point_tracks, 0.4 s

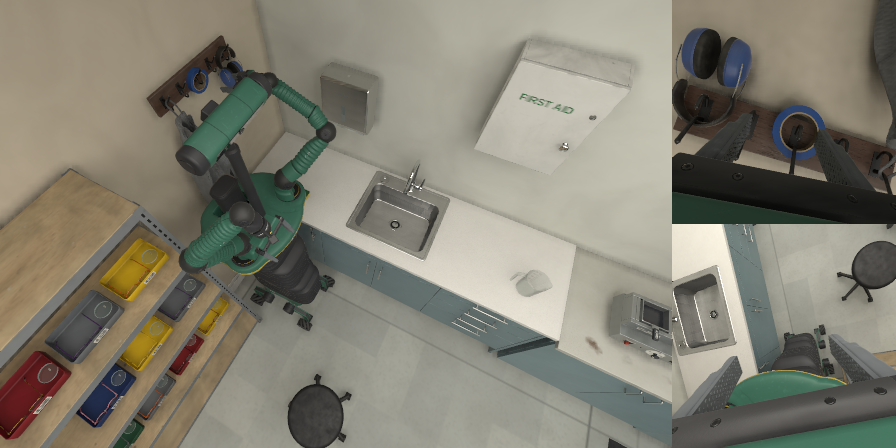R -194 73 1125, 29 39 87, -45 86 -23, 110. L -492 -649 1432, -82 -22 53, -44 83 -34, 80. Base. Camera 2669, -2 -48 -88
0: (265.0, 231.2, 1.021)
1: (290.0, 227.7, 1.140)
2: (272.4, 259.3, 1.110)
10: (245.7, 81.5, 1.369)
11: (222.0, 89.3, 1.415)
12: (234.2, 74.8, 1.449)
base: (0.000, 0.000, 0.000)

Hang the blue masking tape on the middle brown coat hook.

done
